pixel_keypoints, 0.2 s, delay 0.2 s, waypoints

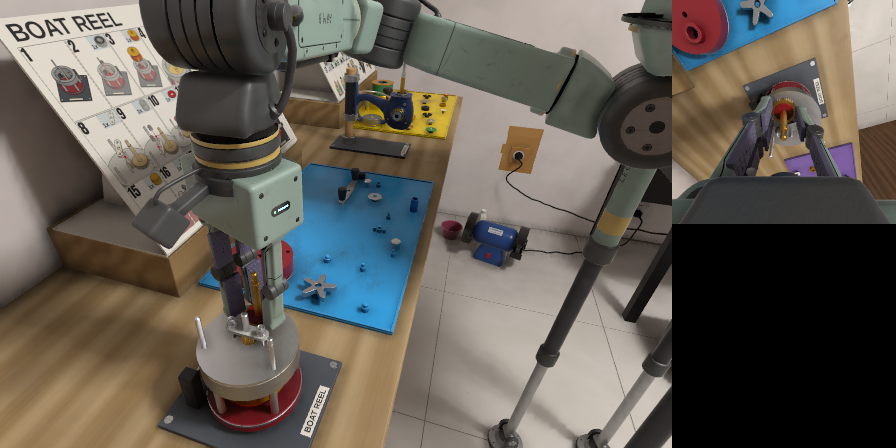R -75 74 382, -1 83 55, 78 35 -52, 29. Camera 387, 1 -84 -55

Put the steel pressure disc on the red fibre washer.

R403403452
